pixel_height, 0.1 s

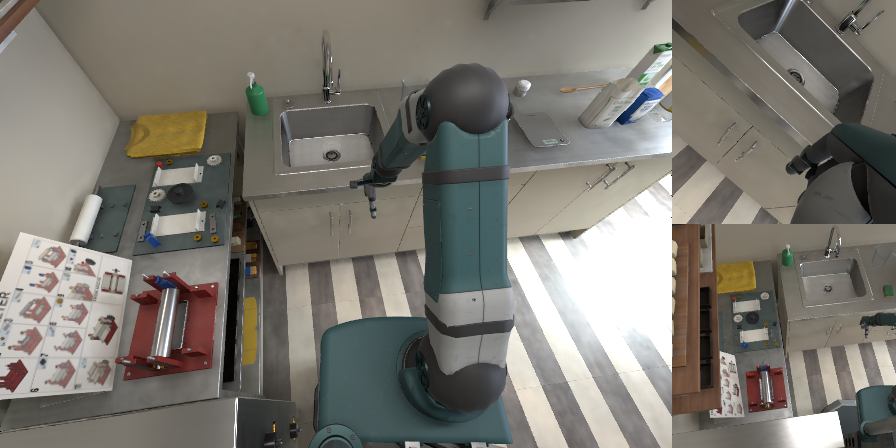R 107 748 544, 3 96 -29, -10 29 95, 69, tips 15 -12 123, 15 101 125, 6 43 74. Base. Camera 971, 0 85 53, 100 0 0

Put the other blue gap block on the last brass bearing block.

R369202223500500500501t500500500i500504499m500500500 B554503563
